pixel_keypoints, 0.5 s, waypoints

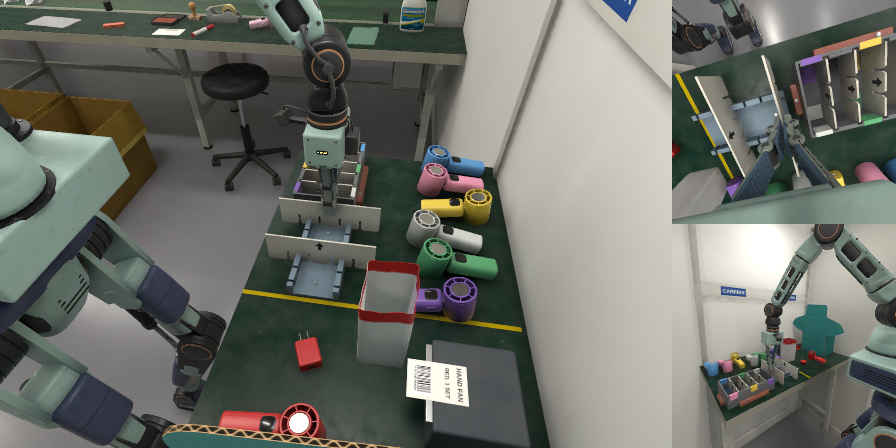R -12 -37 735, 1 70 72, 17 -71 69, 2. Base. Camera 1362, -1 -71 -71

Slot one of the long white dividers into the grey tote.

R490329431491424441494416436 B500500500
